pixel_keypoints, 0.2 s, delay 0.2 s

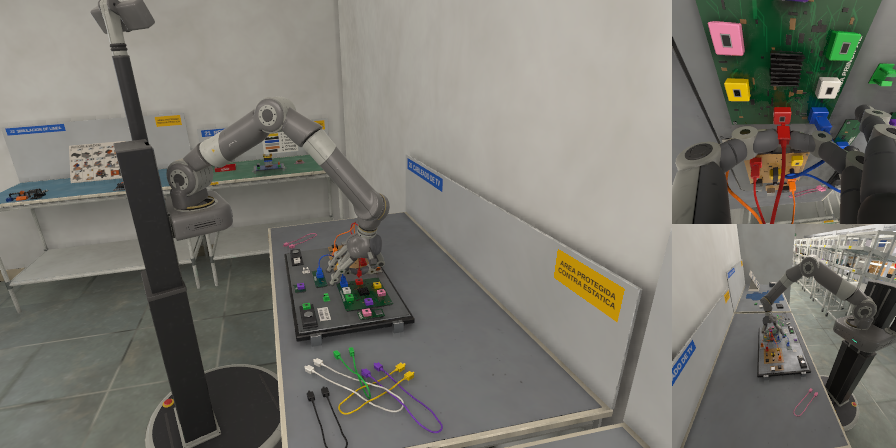R 76 164 1386, -10 78 62, -98 3 -20, 9, tips 0 -18 157, 30 95 176, 0 15 159, -30 94 177. Base. Camera 739, -6 -93 -36

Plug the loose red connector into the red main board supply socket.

R527535504525575502519576503t500521486i500500500m500466475r500500500 B500500500
